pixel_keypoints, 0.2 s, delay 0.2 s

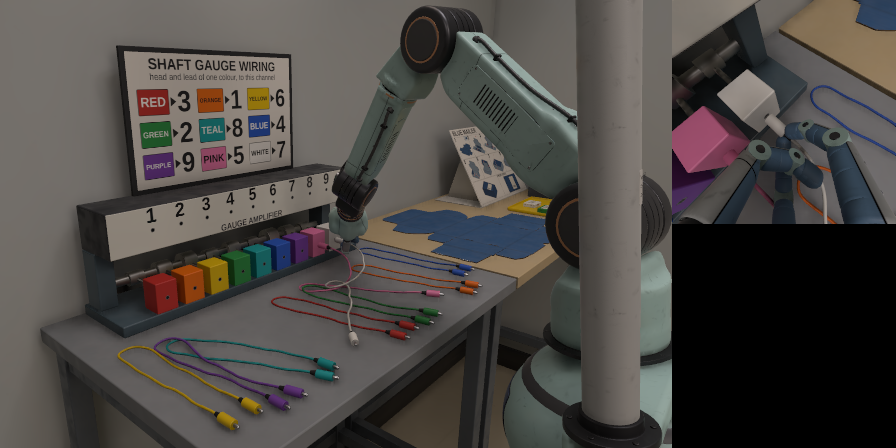R 21 41 1290, -7 47 88, 85 49 -19, 16, tips 0 29 102, 8 5 143, -9 5 143. Base. Camera 1295, 1 -96 -27

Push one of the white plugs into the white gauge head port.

R509488506500519504507526506t500499499i487494492m514494492 B500500500
